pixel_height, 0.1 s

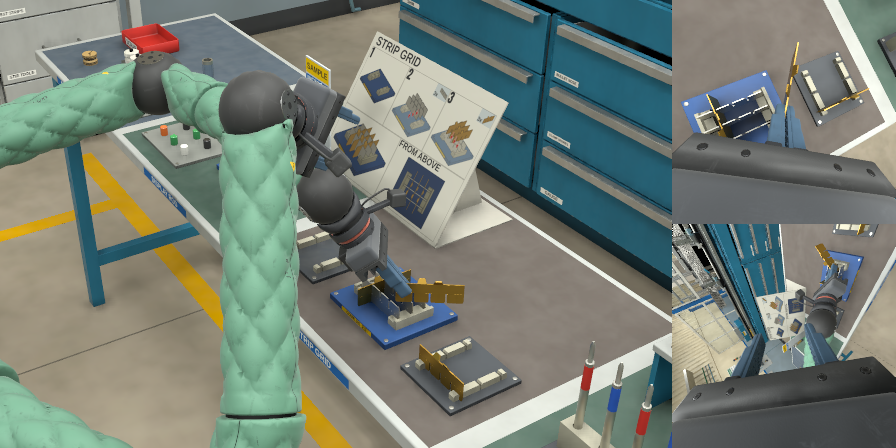R 2 596 1162, 44 55 71, -41 82 -39, 56. L 104 929 1295, 60 80 -4, -7 0 -100, 1. Camera 1026, 0 53 85, 100 0 0

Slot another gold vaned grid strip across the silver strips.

R338140430 L394282097500482500499
